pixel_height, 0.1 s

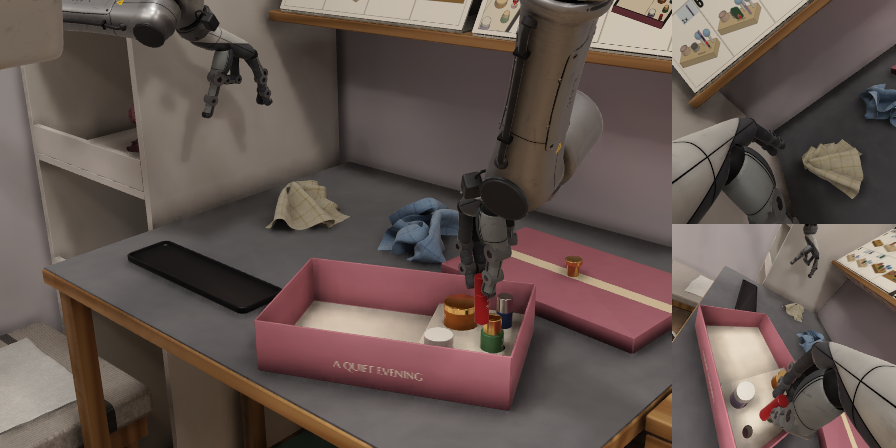R 159 452 946, 0 100 1, -30 -1 95, 8, tips 16 37 134, 25 64 136, 7 60 135, -11 47 60. L -181 375 1513, 0 100 0, -68 0 -74, 104, tips 9 10 133, 26 -112 135, 6 -113 135, -11 -44 71. Base. Camera 595, -1 37 93, 100 3 0

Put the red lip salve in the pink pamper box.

R490310106499499500492t499511496i499493498m500495498r500500500 L237103220500500500500t500500500i500500500r500500500 B500500500
